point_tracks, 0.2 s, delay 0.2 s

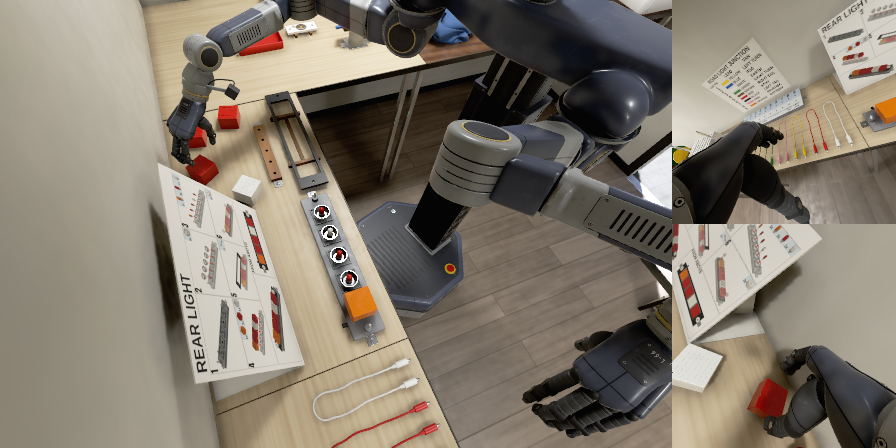R -355 -192 876, -4 49 87, -55 72 -43, 69, tips 15 4 124, 24 89 125, 7 89 125, -10 40 66, -21 39 60. L 310 206 465, -4 49 87, 79 -52 33, 96, tips 15 12 123, 21 -106 124, 4 -106 125, -13 -107 122, -28 -104 102. Base. Camera 792, 4 -49 -87
0: (182.9, 114.2, 0.771)
1: (211.5, 139.1, 0.895)
2: (186.8, 160.5, 0.857)
3: (0.015, 0.004, 0.124)
4: (0.024, 0.089, 0.125)
5: (0.007, 0.089, 0.125)
6: (-0.010, 0.040, 0.066)
7: (-0.021, 0.039, 0.060)
10: (627.6, 359.6, 0.360)
11: (581.4, 344.6, 0.484)
12: (533.6, 400.2, 0.446)
13: (0.015, 0.012, 0.123)
14: (0.021, -0.106, 0.124)
15: (0.004, -0.106, 0.125)
16: (-0.013, -0.107, 0.122)
17: (-0.028, -0.104, 0.102)
base: (0.000, 0.000, 0.000)

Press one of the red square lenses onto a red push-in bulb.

0: (180.4, 125.1, 0.809)
1: (207.8, 147.8, 0.932)
2: (184.3, 168.7, 0.893)
6: (-0.010, 0.041, 0.065)
10: (628.2, 359.6, 0.360)
11: (581.8, 344.5, 0.484)
12: (534.0, 400.1, 0.446)
